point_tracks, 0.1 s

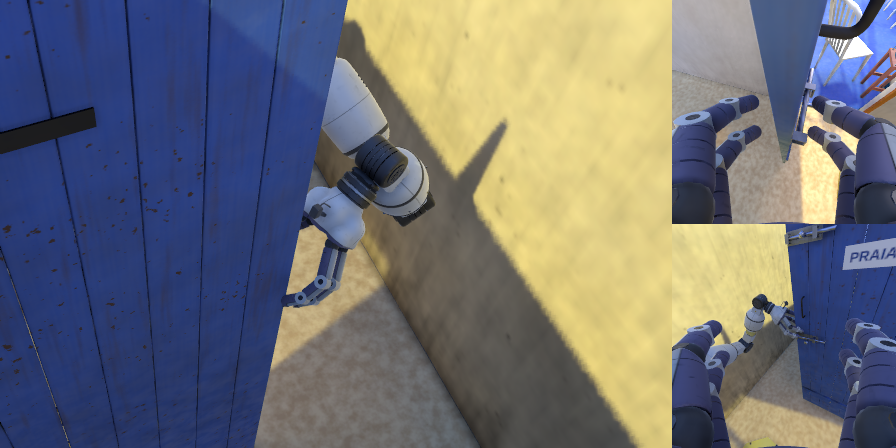R -505 -371 1540, 82 57 2, -50 74 -45, 202, tips 29 -117 235, 29 116 235, -29 116 235, -29 -116 235. L -123 122 1676, -65 75 12, -69 -65 33, 87, tips 30 59 235, 29 -54 234, -29 -54 234, -29 58 235. Camera 2546, 16 -57 -81
0: (27.0, -0.5, 1.538)
1: (113.1, -0.2, 1.590)
2: (40.1, 71.3, 1.490)
3: (0.029, -0.117, 0.235)
4: (0.029, 0.116, 0.235)
5: (-0.029, 0.116, 0.235)
6: (-0.029, -0.116, 0.235)
10: (313.5, 238.0, 1.661)
11: (260.8, 263.4, 1.693)
12: (294.1, 297.1, 1.658)
13: (0.030, 0.059, 0.235)
14: (0.029, -0.054, 0.234)
15: (-0.029, -0.054, 0.234)
16: (-0.029, 0.058, 0.235)

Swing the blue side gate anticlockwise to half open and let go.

0: (26.6, -0.7, 1.538)
1: (112.8, -0.4, 1.590)
2: (39.6, 71.0, 1.490)
10: (319.4, 231.2, 1.622)
11: (267.6, 256.2, 1.658)
12: (291.9, 286.3, 1.625)
13: (0.030, 0.047, 0.235)
14: (0.029, -0.044, 0.234)
15: (-0.029, -0.044, 0.234)
